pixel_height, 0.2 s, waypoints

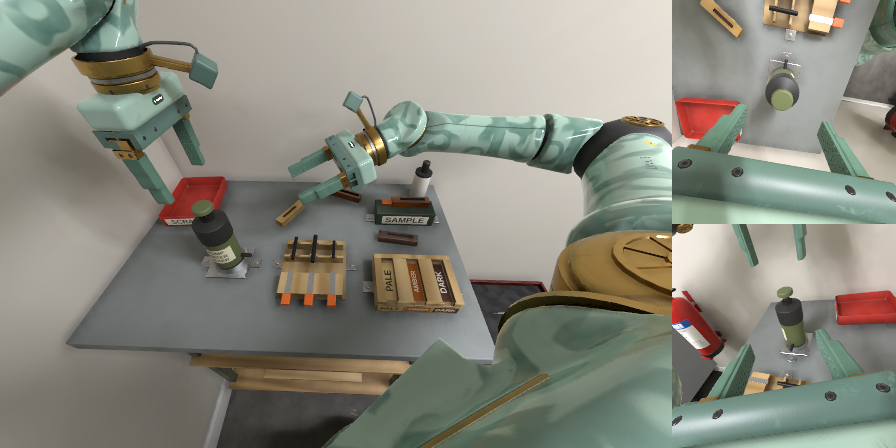R -62 267 350, -90 31 -31, -33 1 95, 73. L -230 215 301, 0 100 0, -9 0 -100, 84. Base. Head -37 47. Camera 448, 0 73 68, 100 0 0

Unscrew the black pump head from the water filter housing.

L180174233 B500500500 E499500
